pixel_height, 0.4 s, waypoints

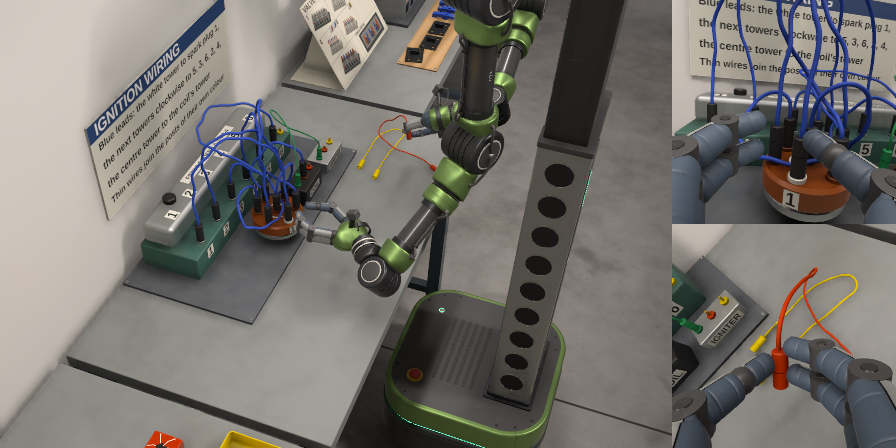R 190 1290 1735, -55 67 50, 82 32 47, 6, tips 0 -15 145, 12 8 146, -12 8 147. L -71 1284 1413, -87 -16 47, 47 0 88, 28, tips 0 23 146, 12 -22 147, -12 -22 147. Base. Camera 1420, 0 68 73, 100 0 0

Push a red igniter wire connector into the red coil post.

R393133136544463525494t500505499i500496498m500496499 L305212136500500500499t500500500i500501500 B500500500
